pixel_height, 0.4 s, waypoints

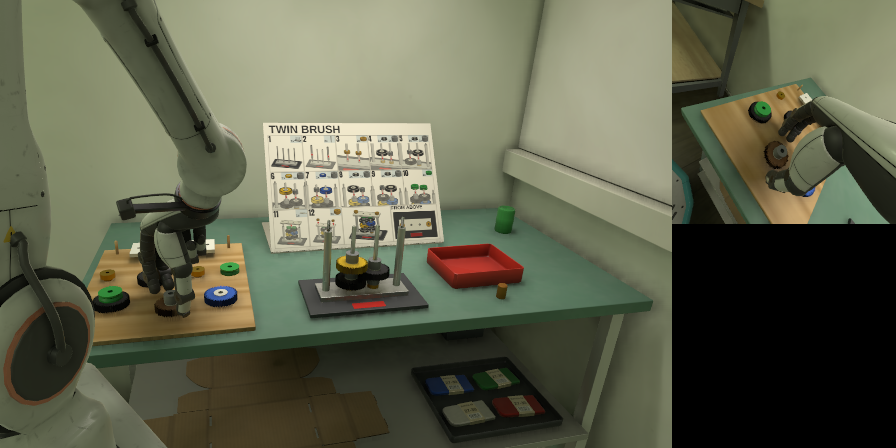R -259 416 729, 0 100 0, -63 0 77, 72, tips 22 20 177, 33 114 178, 9 112 178, -14 58 88, -31 56 80. Base. Camera 459, 2 36 93, 100 -5 0

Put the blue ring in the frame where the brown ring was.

R201267079500500500503t500498500i500501500m501503500r500500505l501500504 B500500500
